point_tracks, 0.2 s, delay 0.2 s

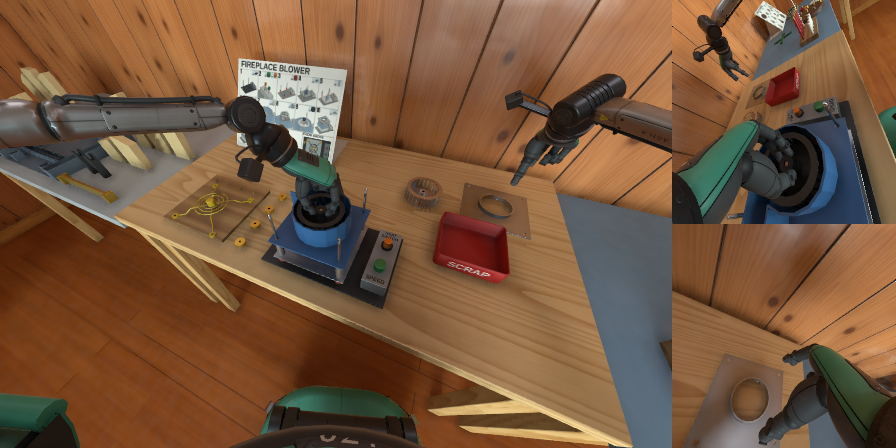R 473 -136 568, 2 66 75, 69 -55 47, 96, tips 15 -12 123, 23 102 125, 6 107 125, -10 40 66, -21 39 60. L -33 -32 482, 1 65 76, -100 7 -5, 17, tips 16 -31 124, 24 -62 125, 6 -62 125, -9 -40 59, -21 -39 54. Base. Head 4 41. Camera 481, -1 -66 -75
0: (555.8, 122.0, 0.478)
1: (514.6, 179.9, 0.541)
2: (528.0, 159.8, 0.596)
3: (0.015, -0.012, 0.123)
4: (0.023, 0.102, 0.125)
5: (0.006, 0.107, 0.125)
6: (-0.010, 0.040, 0.066)
7: (-0.021, 0.039, 0.060)
10: (315.6, 160.0, 0.390)
11: (311.1, 208.5, 0.481)
12: (328.1, 207.4, 0.483)
13: (0.016, -0.031, 0.124)
14: (0.024, -0.062, 0.125)
15: (0.006, -0.062, 0.125)
16: (-0.009, -0.040, 0.059)
17: (-0.021, -0.039, 0.054)
base: (0.000, 0.000, 0.000)
head: (0.070, 0.717)

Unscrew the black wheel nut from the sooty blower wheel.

0: (555.6, 122.1, 0.479)
1: (514.6, 179.8, 0.542)
2: (527.9, 159.8, 0.596)
4: (0.024, 0.105, 0.124)
5: (0.006, 0.106, 0.126)
10: (315.4, 159.4, 0.390)
11: (315.6, 209.9, 0.477)
12: (323.7, 205.3, 0.485)
13: (0.016, -0.048, 0.119)
14: (0.022, -0.053, 0.122)
15: (0.006, -0.052, 0.121)
16: (-0.010, -0.041, 0.057)
17: (-0.021, -0.040, 0.051)
